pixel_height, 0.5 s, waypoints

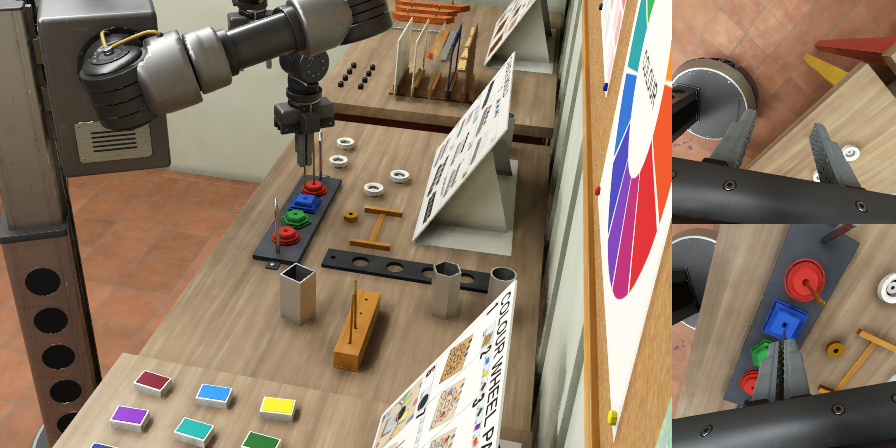R -51 742 1466, 0 100 0, 92 0 39, 3. L -181 678 1836, 1 100 0, 96 -1 27, 56. Base. Camera 860, 1 52 85, 100 -2 0

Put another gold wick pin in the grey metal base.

R304166102500497500497 L254063182500501501500 B500500500
